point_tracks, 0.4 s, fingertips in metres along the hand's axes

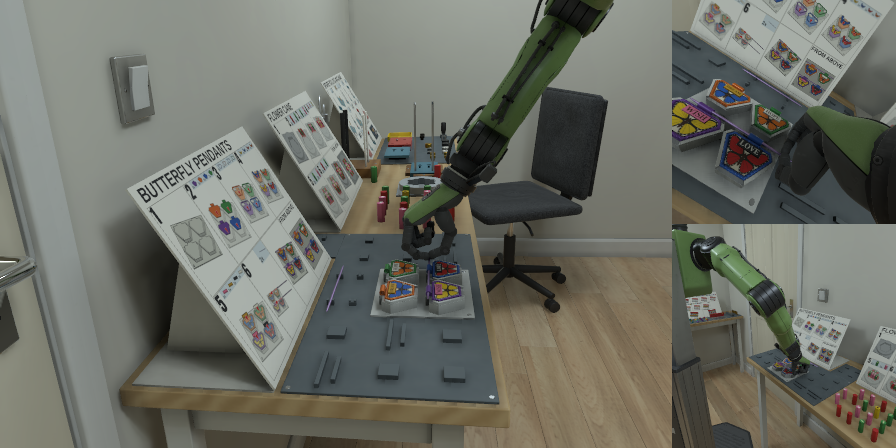R 165 66 1019, 10 97 21, -99 7 13, 0, tips 18 39 106, 19 51 108, 7 44 66, -10 39 58. Base. Camera 421, -6 -94 -32
0: (422.9, 193.9, 0.993)
1: (433.0, 259.6, 1.017)
2: (421.7, 260.3, 1.020)
3 thumb: (0.018, 0.039, 0.106)
4 index: (0.019, 0.051, 0.108)
5 middle: (0.007, 0.044, 0.066)
6 ring: (-0.010, 0.039, 0.058)
base: (0.000, 0.000, 0.000)

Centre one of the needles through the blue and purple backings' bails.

0: (422.5, 194.0, 0.994)
1: (432.9, 259.6, 1.017)
2: (421.6, 260.4, 1.020)
3 thumb: (0.018, 0.034, 0.106)
4 index: (0.019, 0.057, 0.108)
